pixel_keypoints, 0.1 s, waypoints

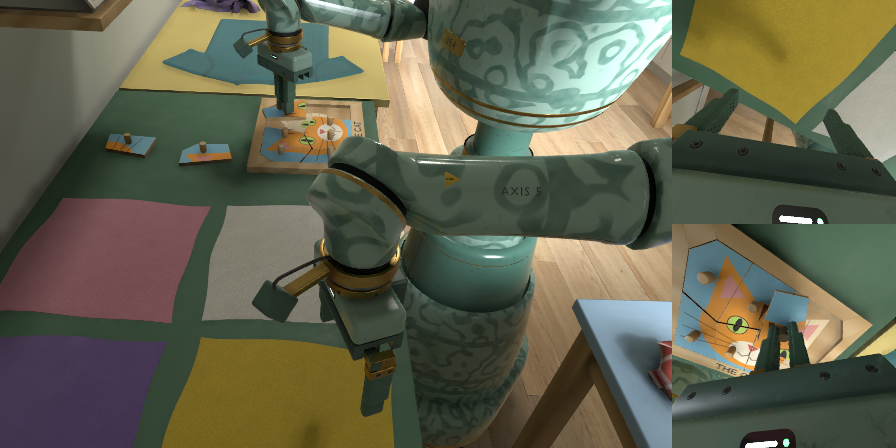R -103 -243 1025, -5 76 65, -70 -49 52, 12. L 14 136 526, -4 76 65, -35 -62 71, 110. Base. Camera 1307, 5 -76 -65

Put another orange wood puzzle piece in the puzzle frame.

R450234512453324512448315511 L521573499492623500537772500 B500500500
